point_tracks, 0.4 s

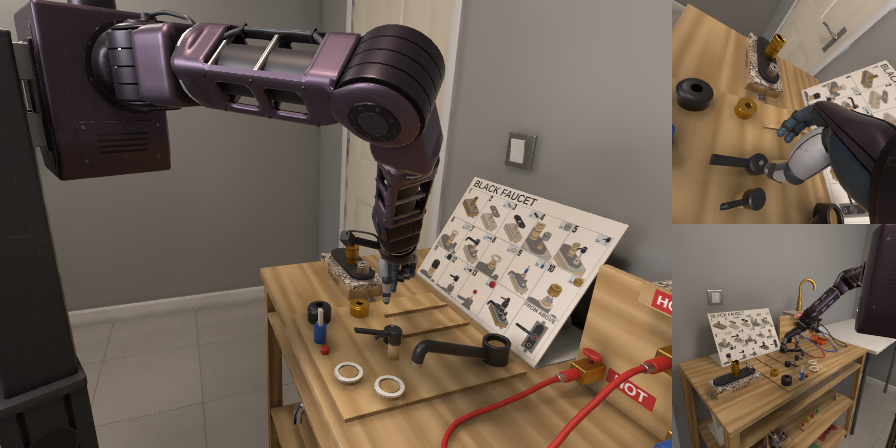R 98 127 763, -3 95 31, 24 -30 92, 36, tips 13 15 104, 20 64 105, 6 64 105, -8 34 55, -18 33 50. Base. Camera 474, 3 -95 -31
0: (392.3, 230.3, 0.725)
1: (385.4, 297.7, 0.737)
2: (389.2, 284.2, 0.789)
3: (0.013, 0.015, 0.104)
4: (0.020, 0.064, 0.105)
5: (0.006, 0.064, 0.105)
6: (-0.008, 0.034, 0.055)
7: (-0.018, 0.033, 0.050)
base: (0.000, 0.000, 0.000)

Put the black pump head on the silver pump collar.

0: (395.9, 234.3, 0.711)
1: (391.8, 303.4, 0.722)
2: (390.5, 288.8, 0.775)
4: (0.021, 0.064, 0.105)
5: (0.005, 0.064, 0.105)
7: (-0.017, 0.033, 0.050)
